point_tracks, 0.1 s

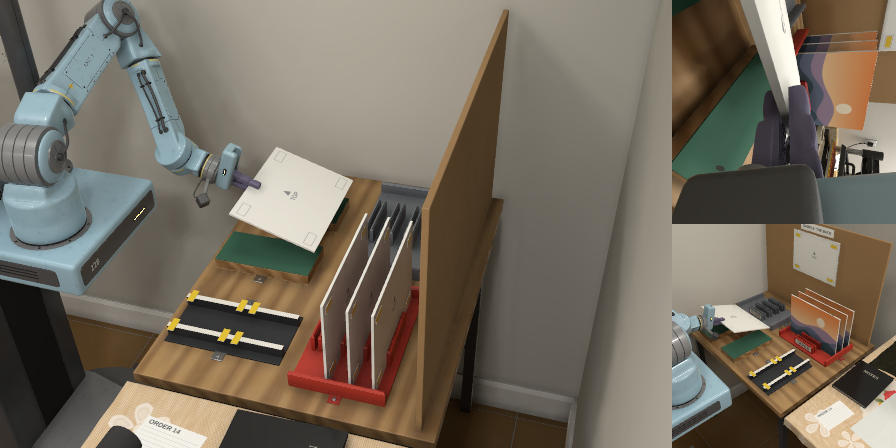R -185 -83 1874, 91 40 -6, 27 -71 -65, 4. Base. Camera 1181, -4 -80 -60
0: (205.4, 165.3, 1.881)
1: (252.3, 190.2, 1.882)
2: (254.4, 182.5, 1.866)
base: (0.000, 0.000, 0.000)

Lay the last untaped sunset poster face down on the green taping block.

0: (200.0, 184.7, 1.921)
1: (247.6, 202.7, 1.908)
2: (248.1, 195.9, 1.895)
